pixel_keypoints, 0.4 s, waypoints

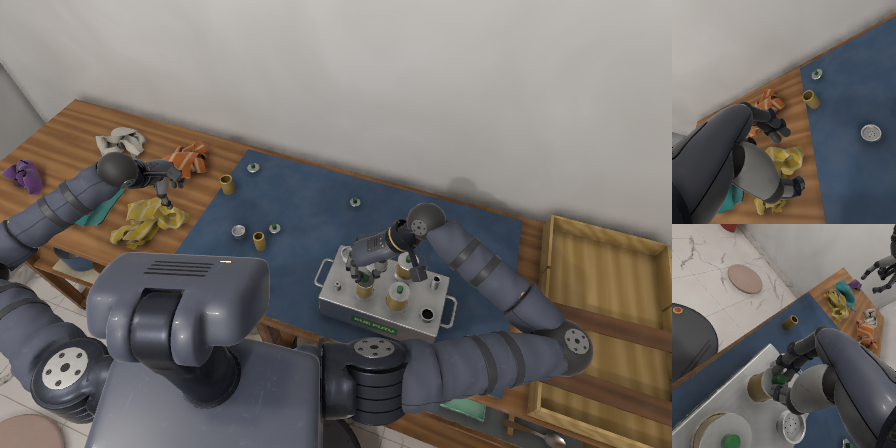R 69 120 924, 0 59 80, -100 -3 3, 9, tips 15 34 125, 24 58 125, 6 57 125, -10 43 56, -22 42 50. L -413 -75 1024, 0 59 81, -5 81 -59, 53, tips 15 -13 124, 24 -81 125, 6 -81 125, -10 -40 66, -21 -39 59. Base. Camera 1029, -1 -59 -81

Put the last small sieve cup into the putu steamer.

R537513467543560469523557472t500493500i500509500m500509500r500498504l501497504 L358429574365491567376457567t500501500i500500500m500500500r500500500l500500500 B500500500
